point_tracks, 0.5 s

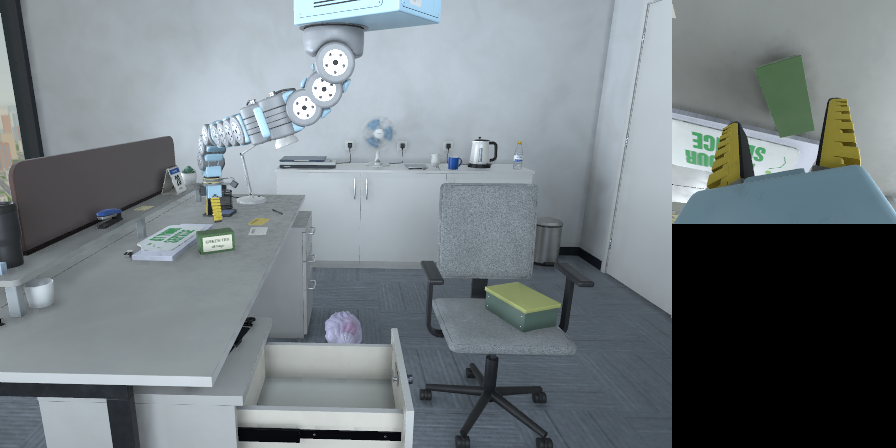R -466 -20 1754, 0 97 25, 46 22 -86, 92. Base. Camera 1308, 0 -97 -25
0: (211.3, 186.7, 1.724)
1: (210.0, 214.6, 1.803)
2: (216.7, 220.9, 1.706)
base: (0.000, 0.000, 0.000)

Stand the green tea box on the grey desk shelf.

0: (211.3, 196.9, 1.727)
1: (210.0, 224.3, 1.806)
2: (216.7, 231.2, 1.709)
